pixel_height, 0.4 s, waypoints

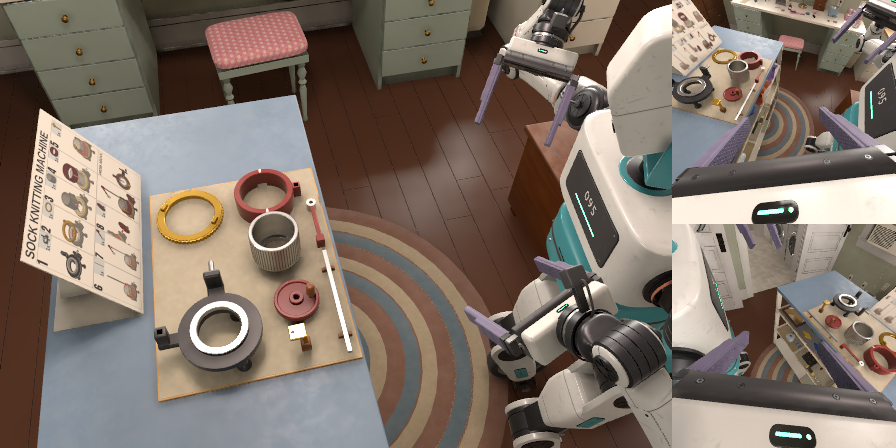R 335 823 862, -35 63 -70, -89 0 45, 128. L 256 810 487, -27 64 72, 83 -22 51, 128. Base. Camera 1161, -1 79 61, 100 2 0

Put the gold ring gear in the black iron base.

R512128337500500500500 L506288351500500500500 B544497423
